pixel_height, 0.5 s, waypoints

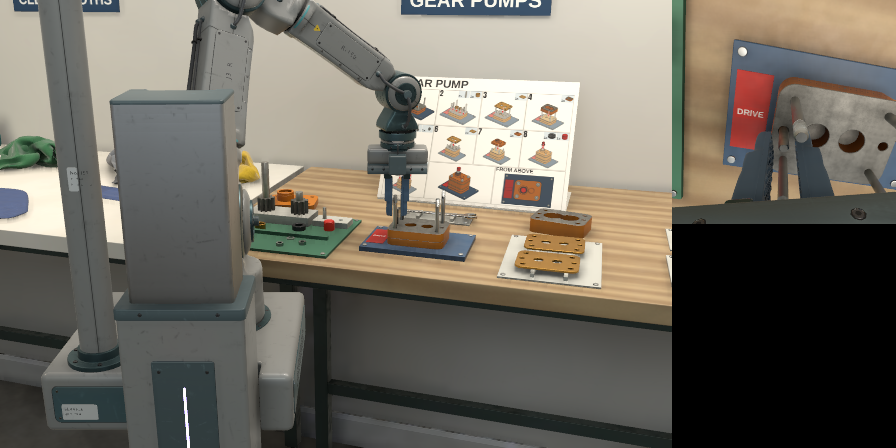R 112 428 1413, 0 100 0, 100 0 -6, 16. Camera 492, 0 31 95, 100 1 0

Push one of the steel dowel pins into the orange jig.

R396200080500500500497
